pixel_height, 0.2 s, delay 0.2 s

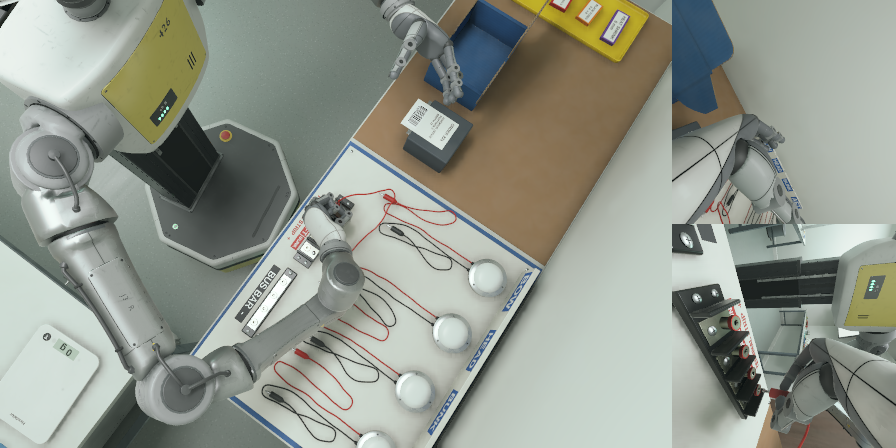R 17 1029 258, 42 62 66, -80 -7 59, 2, tips 17 35 122, 19 59 123, 7 49 67, -11 46 60. L 172 765 414, -13 -9 -99, -92 -35 16, 104, tips 9 10 133, 25 -112 135, 6 -113 135, -11 -113 131. Base. Camera 1093, 2 98 20, 100 -2 0

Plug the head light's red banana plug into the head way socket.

R335203061500497497498t497506498i501494497m500499501r499500500 B500500500
